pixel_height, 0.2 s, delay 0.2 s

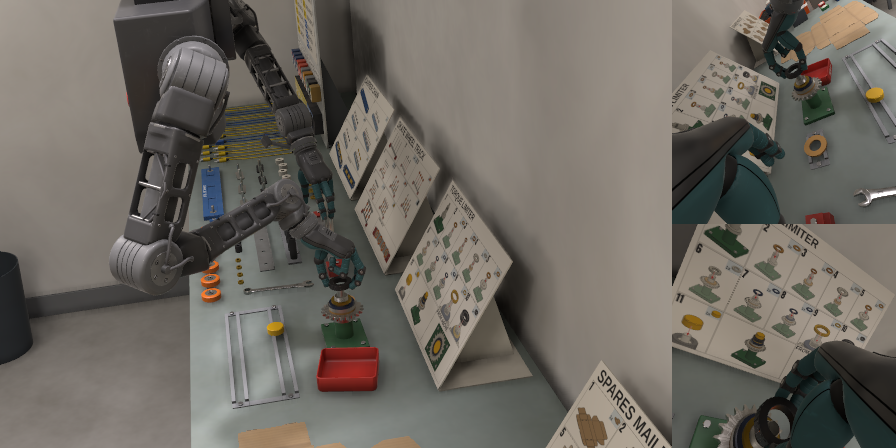R -67 880 1634, 0 100 0, 98 0 -19, 42, tips 15 18 124, 24 75 125, 6 75 125, -10 43 56. L -121 842 1957, 1 100 0, -48 1 88, 96, tips 15 12 123, 23 -106 124, 6 -106 125, -10 -40 66. Camera 1024, -4 41 91, 100 9 0

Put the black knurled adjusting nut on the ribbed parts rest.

R339277152500500500485t504539487i498480495m500482494r500500500 L315206182t500500500i500500500r500500500
